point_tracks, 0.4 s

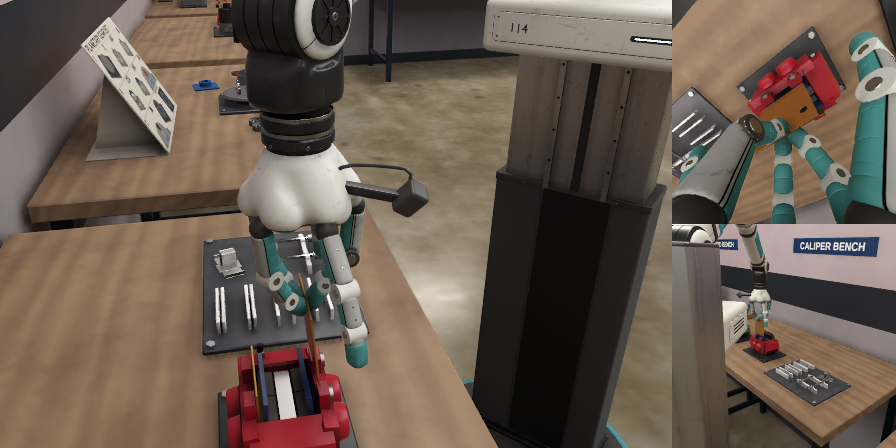R -28 67 565, 2 89 46, -98 10 -15, 0, tips 0 -5 145, 89 -29 145, 5 7 147, -6 7 147, -89 -29 145. Base. Camera 499, -1 -89 -45
0: (299.2, 175.3, 0.511)
1: (315.7, 293.9, 0.567)
2: (294.3, 296.5, 0.564)
3: (0.000, -0.005, 0.145)
4: (0.089, -0.029, 0.145)
5: (0.005, 0.007, 0.147)
6: (-0.006, 0.007, 0.147)
7: (-0.089, -0.029, 0.145)
base: (0.000, 0.000, 0.000)

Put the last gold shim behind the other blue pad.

0: (307.6, 179.3, 0.516)
1: (320.1, 299.0, 0.570)
2: (291.4, 301.0, 0.565)
3: (-0.001, 0.013, 0.132)
4: (0.090, -0.029, 0.145)
5: (-0.009, -0.011, 0.131)
6: (0.006, -0.005, 0.137)
